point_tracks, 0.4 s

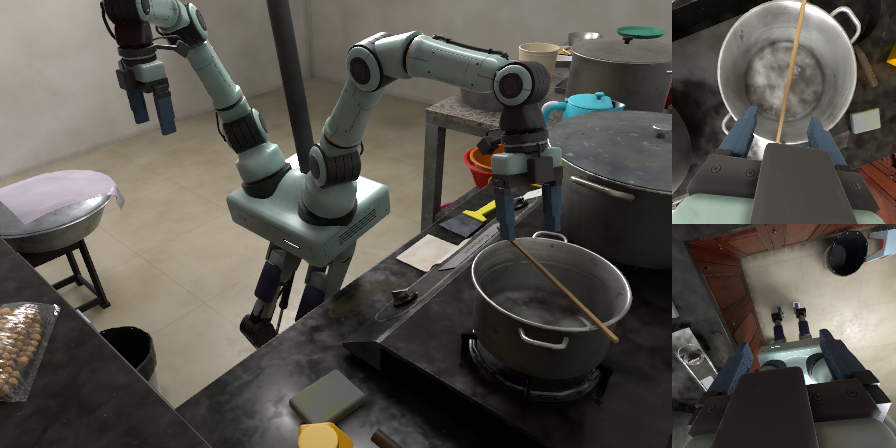R -369 -207 1059, 4 85 52, -73 -33 60, 94. L 310 6 831, 13 97 21, -96 18 -21, 70. Camera 669, -4 -85 -52
0: (139.3, 61.4, 0.997)
1: (168.6, 127.3, 1.025)
2: (139.4, 115.4, 1.094)
10: (524.6, 151.5, 0.806)
11: (503.6, 231.5, 0.821)
12: (553.7, 221.5, 0.840)

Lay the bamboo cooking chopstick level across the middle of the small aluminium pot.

10: (506.3, 103.9, 0.831)
11: (486.3, 182.5, 0.846)
12: (535.2, 173.8, 0.865)
